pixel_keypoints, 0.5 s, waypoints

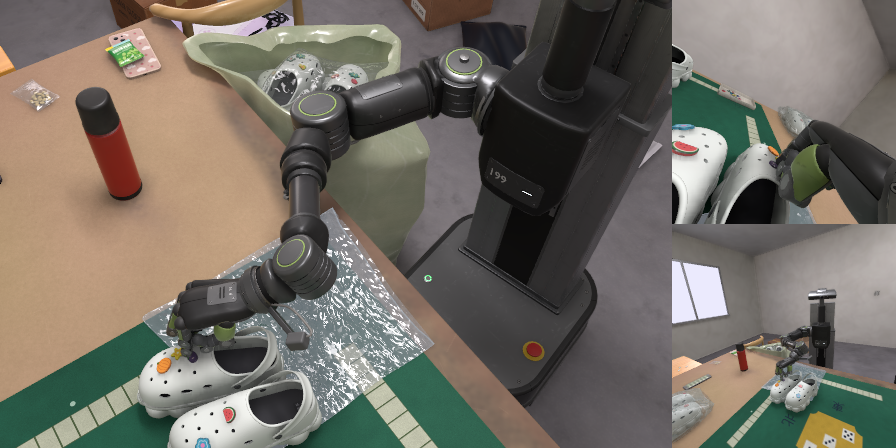R -205 175 970, -36 71 61, -93 -21 -31, 0, tips 23 45 76, 21 53 110, 6 50 71, -12 46 64, -27 44 58. Camera 982, 1 -60 -80

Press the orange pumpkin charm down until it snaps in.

R374600498360684499345680499t500500500i499502501m500500500r500500500l499500501
